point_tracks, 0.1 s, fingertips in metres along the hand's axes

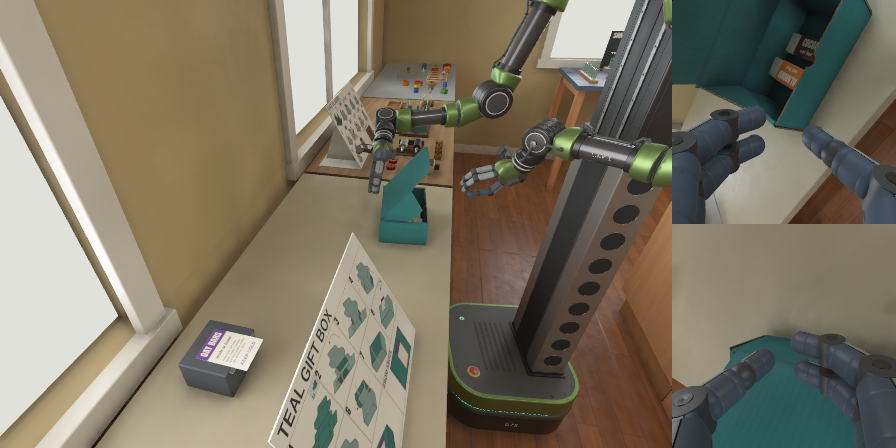R 124 -114 1172, -18 98 9, 3 -9 100, 12, tips 0 -15 146, 12 14 147, -12 14 146. L 384 -99 1050, -74 37 56, 67 41 62, 26, tips 0 22 146, 12 -21 147, -12 -21 147. Base. Camera 1554, -3 -82 -57
0: (380.7, 150.1, 1.160)
1: (373.8, 187.3, 1.156)
2: (373.1, 187.4, 1.188)
3 thumb: (0.000, -0.015, 0.146)
4 index: (0.012, 0.014, 0.147)
5 middle: (-0.012, 0.014, 0.146)
10: (510.4, 170.0, 0.982)
11: (471.8, 192.3, 1.064)
12: (464.7, 184.9, 1.036)
13 thumb: (0.000, 0.022, 0.146)
14 index: (0.012, -0.021, 0.147)
15 middle: (-0.012, -0.021, 0.147)
base: (0.000, 0.000, 0.000)

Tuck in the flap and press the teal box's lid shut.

0: (377.1, 152.8, 1.171)
1: (370.1, 189.7, 1.165)
2: (369.5, 189.7, 1.198)
5 middle: (-0.012, 0.015, 0.147)
10: (502.3, 164.4, 0.987)
11: (459.9, 184.4, 1.050)
12: (455.2, 172.6, 1.023)
